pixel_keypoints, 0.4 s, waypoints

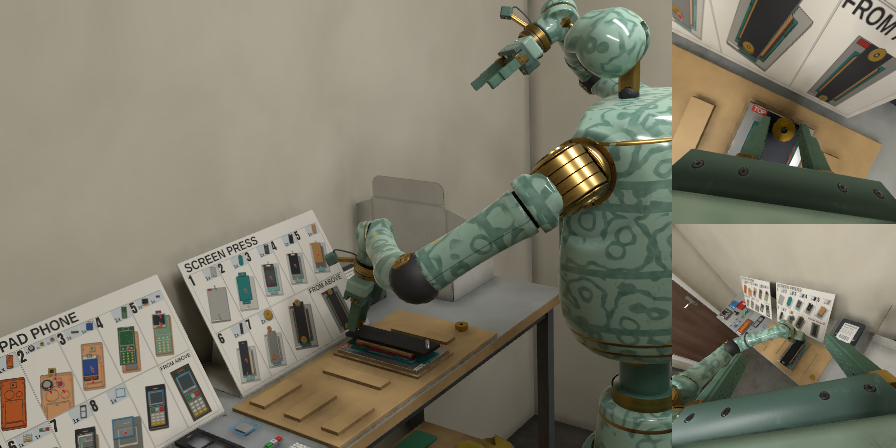R 315 -297 1893, -75 66 -2, -13 -12 98, 110. L 46 212 1973, -18 87 45, 45 -33 83, 39. Base. Camera 1705, -8 -95 -29

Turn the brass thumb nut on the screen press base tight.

R690233500 L517566510525634501517650499 B500500500
